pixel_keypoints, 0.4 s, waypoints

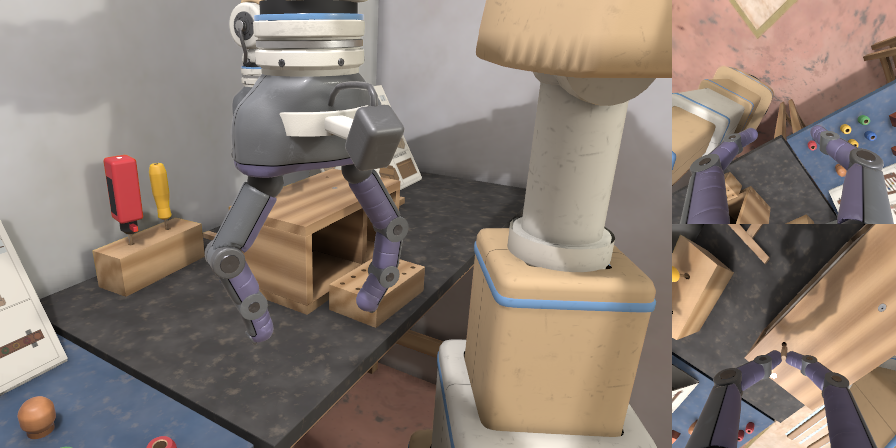R -120 -80 876, -1 94 34, 99 -4 12, 2, tips 0 -10 145, 0 9 146. L -13 53 343, 1 94 35, -89 17 -42, 62, tips 0 39 146, 0 -39 146. Base. Camera 430, 0 -93 -36

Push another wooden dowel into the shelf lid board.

R427328510424435506434436505t500509496i500485493 L475345500417643497536597503t500501500i500500501 B500500500
